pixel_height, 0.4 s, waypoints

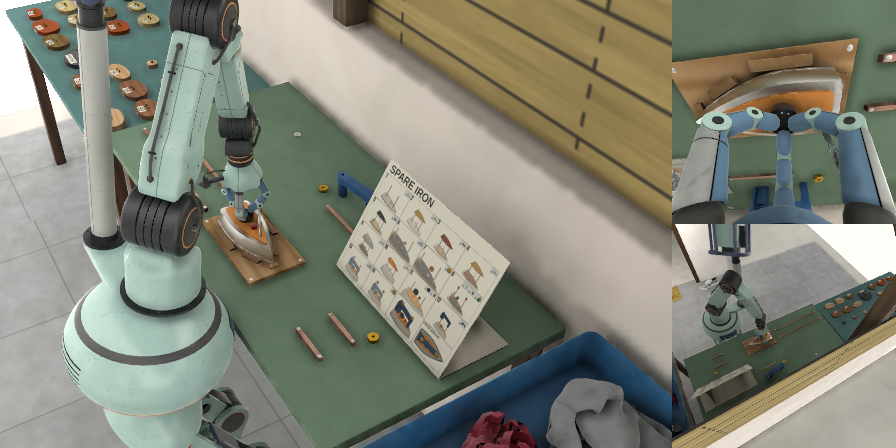R -216 1171 1482, 0 100 0, 10 0 100, 12, tips 0 -14 133, 12 7 132, -12 7 132. Base. Camera 1246, 0 63 78, 100 0 0

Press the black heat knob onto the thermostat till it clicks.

R245215066500500500501t500500500i500500500m500500500 B500500500
